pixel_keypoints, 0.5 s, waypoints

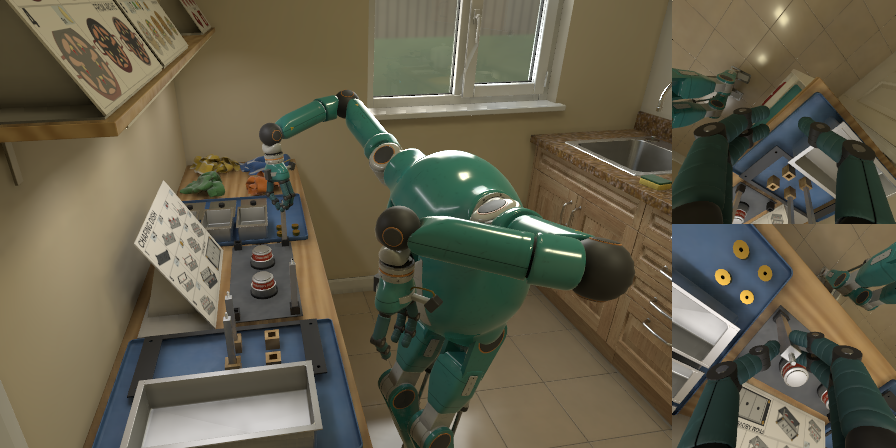R -179 -59 1568, 9 93 36, 80 15 -58, 9, tips 0 -12 145, 12 13 146, -12 14 146. L 104 218 873, 2 90 43, -62 35 -70, 31, tips 0 25 145, 12 -24 147, -12 -24 147. Base. Camera 775, -1 -90 -43

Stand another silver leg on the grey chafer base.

R440419500438470504451474496t500484500i500515500m500515500 L558594500547690498564666502t500500500i500500500m500500500
